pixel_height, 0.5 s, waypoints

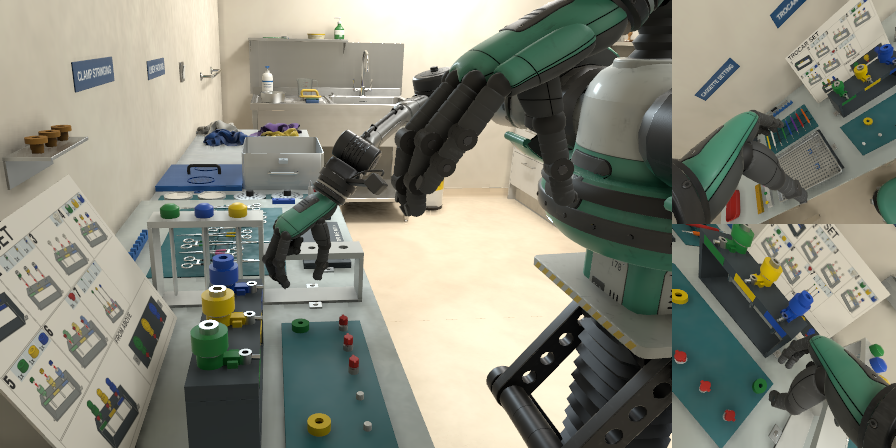R -50 376 844, 0 100 0, -90 0 -43, 44, tips 15 17 124, 24 76 125, 6 76 125, -10 41 66, -21 39 60. L 112 105 392, 0 100 0, 99 0 11, 96, tips 15 12 123, 21 -106 124, 4 -106 125, -13 -107 122, -28 -104 102. Base. Camera 483, 1 32 95, 100 -2 0

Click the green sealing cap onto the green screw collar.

R303301056501499498501t500500500i500500500m500500500r500500500l500500500 L486190378 B500500500
